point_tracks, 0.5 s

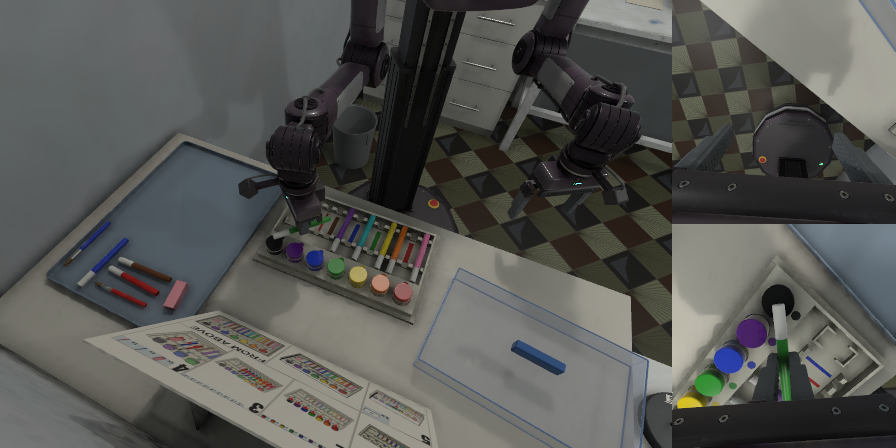R -69 3 732, -3 58 82, -39 -76 52, 11. L 419 -30 732, -2 57 82, -99 11 -10, 110. Base. Camera 670, 2 -58 -82
0: (297.7, 185.6, 0.634)
1: (303.7, 230.3, 0.724)
2: (298.5, 218.8, 0.740)
10: (573.5, 167.2, 0.634)
11: (510.3, 211.7, 0.726)
12: (569.7, 205.3, 0.739)
base: (0.000, 0.000, 0.000)

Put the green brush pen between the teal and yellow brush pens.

0: (370.3, 190.4, 0.631)
1: (368.7, 231.0, 0.726)
2: (360.1, 226.7, 0.732)
10: (573.8, 167.2, 0.634)
11: (510.5, 211.6, 0.726)
12: (569.8, 205.2, 0.739)
